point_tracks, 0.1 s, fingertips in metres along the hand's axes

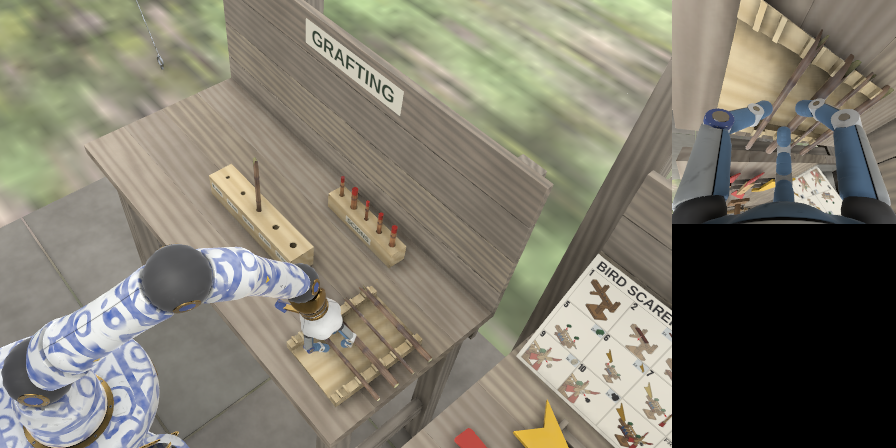R -5 250 1387, 25 56 79, 77 -61 19, 32, tips 0 -24 147, 21 12 147, -21 12 147. Base. Camera 2067, 4 -63 -78
0: (317.7, 313.7, 1.292)
1: (323.5, 346.3, 1.382)
2: (341.8, 330.8, 1.392)
3 thumb: (0.000, -0.024, 0.147)
4 index: (0.021, 0.012, 0.147)
5 middle: (-0.021, 0.012, 0.147)
base: (0.000, 0.000, 0.000)

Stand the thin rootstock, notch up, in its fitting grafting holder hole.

0: (317.5, 313.6, 1.293)
1: (323.4, 346.2, 1.383)
2: (341.9, 330.6, 1.393)
4 index: (0.021, 0.012, 0.146)
